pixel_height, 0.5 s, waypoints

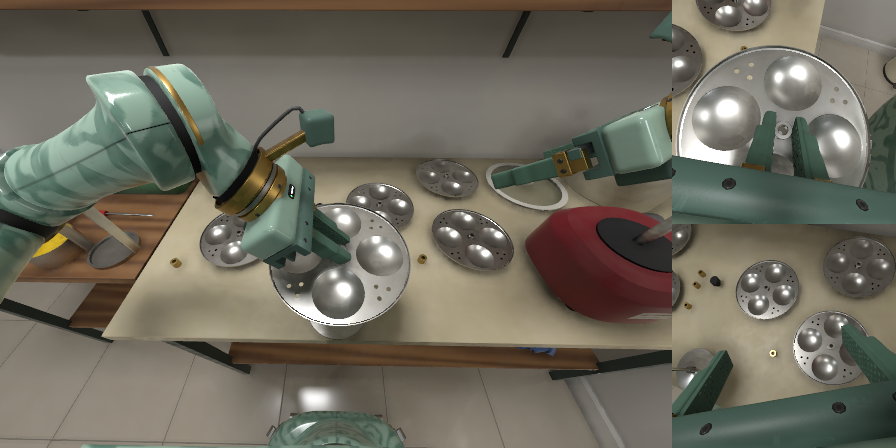R 277 191 266, -30 77 56, 88 -1 47, 110. L 5 246 168, 63 78 1, 2 0 -100, 17. Base. Camera 468, 0 77 64, 100 0 0

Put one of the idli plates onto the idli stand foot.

R530166278 L338251210500500500483 B500500500
